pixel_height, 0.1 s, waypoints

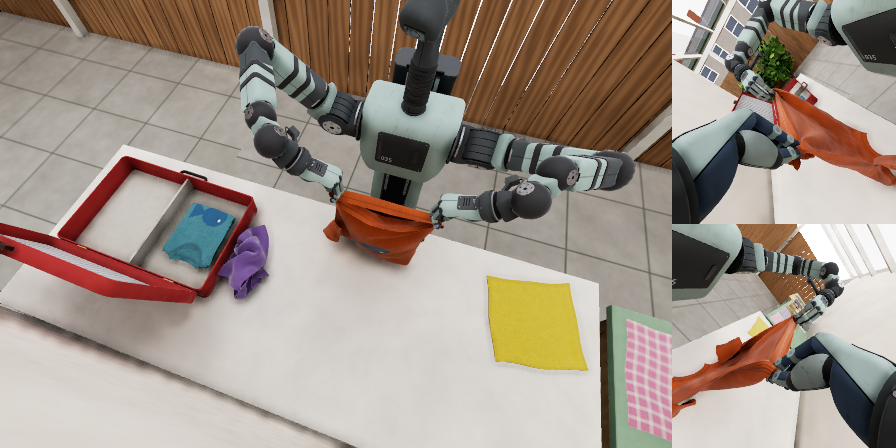R -4 706 479, 22 97 -7, 93 -23 -27, 0, tips 13 33 105, 19 43 106, 2 39 106, -11 38 102. L 237 706 407, -22 97 6, 93 23 -27, 0, tips 13 -32 105, 20 -40 105, 4 -42 106, -11 -38 102. Base. Camera 1082, 0 87 48, 100 0 0

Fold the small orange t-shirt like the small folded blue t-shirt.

R336172430502500503500t502527488i497484493m503493496r500500500 L446198431502501505501t502474488i495512494m500508496r500499500 B501500500
